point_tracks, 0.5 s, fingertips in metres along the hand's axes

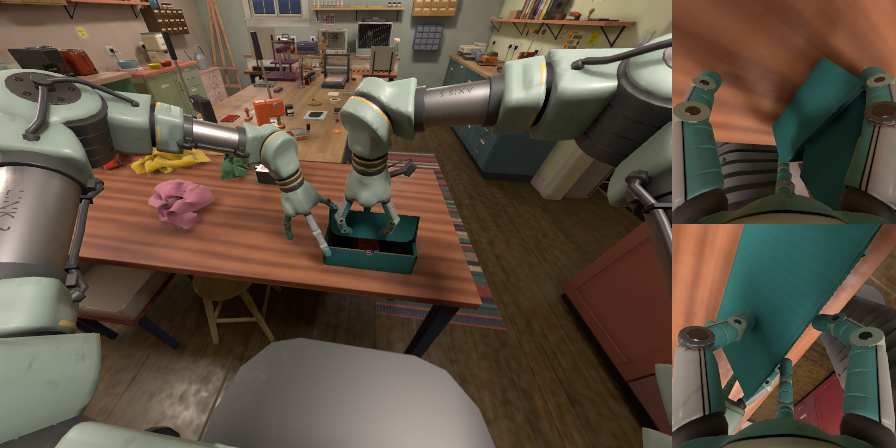R 68 -4 504, 7 65 76, -14 76 -63, 72, tips 0 -45 147, 37 23 146, -36 24 146. L -52 21 596, 31 73 62, 59 -65 48, 142, tips 0 91 142, 70 -40 147, -76 -44 144. Base. Camera 470, 0 -73 -68
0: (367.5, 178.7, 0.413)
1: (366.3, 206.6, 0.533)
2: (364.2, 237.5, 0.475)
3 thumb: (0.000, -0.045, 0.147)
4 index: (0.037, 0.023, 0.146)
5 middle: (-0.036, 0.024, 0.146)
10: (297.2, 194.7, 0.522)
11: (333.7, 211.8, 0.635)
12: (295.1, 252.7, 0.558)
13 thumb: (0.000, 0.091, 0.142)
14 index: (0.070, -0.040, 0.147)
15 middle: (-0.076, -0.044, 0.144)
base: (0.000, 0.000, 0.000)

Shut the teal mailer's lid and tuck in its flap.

0: (369.0, 195.9, 0.426)
1: (365.8, 216.6, 0.549)
2: (363.0, 249.3, 0.493)
3 thumb: (0.000, -0.046, 0.146)
4 index: (0.039, 0.022, 0.146)
5 middle: (-0.038, 0.022, 0.147)
10: (297.4, 195.0, 0.523)
11: (333.8, 212.2, 0.635)
12: (295.2, 252.9, 0.558)
13 thumb: (0.000, 0.086, 0.144)
15 middle: (-0.072, -0.041, 0.146)
